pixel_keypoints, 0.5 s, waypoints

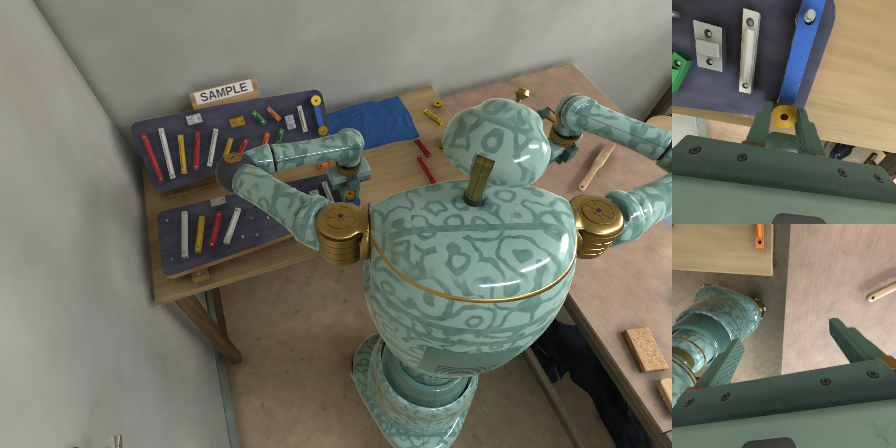R 572 -150 1191, 4 53 84, 82 -50 27, 110. L 41 -86 1277, 5 54 84, 95 -28 12, 29. Base. Camera 1120, -5 -54 -84

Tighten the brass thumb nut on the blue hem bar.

R723371500 L512415501516457495511452506 B500500500
